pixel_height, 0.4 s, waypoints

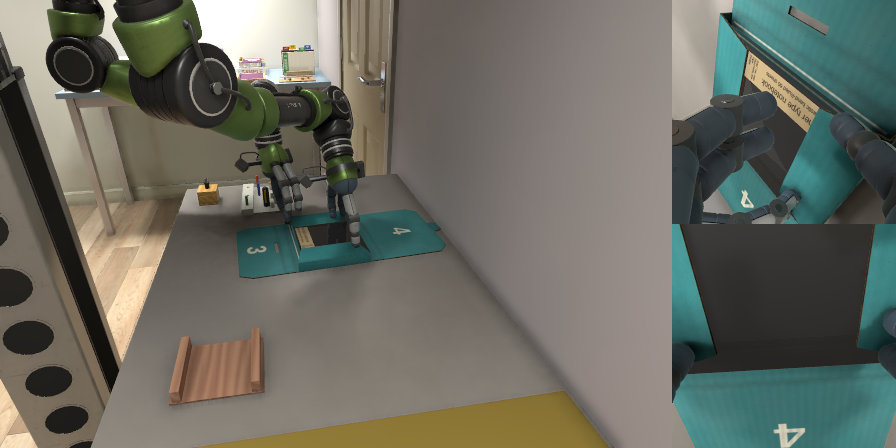R 15 419 783, 8 100 3, -27 -1 96, 111, tips 0 -64 146, 12 65 146, -12 64 146. L -101 390 811, 35 71 -62, -34 71 62, 33, tips 0 37 150, 12 -13 147, -12 -13 147. Base. Camera 453, -1 47 88, 100 1 0

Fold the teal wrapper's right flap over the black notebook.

R346229024501500500501t500497500i500498502m500500500 L266205073499461500481t500480497i500500500m500500500 B500500500
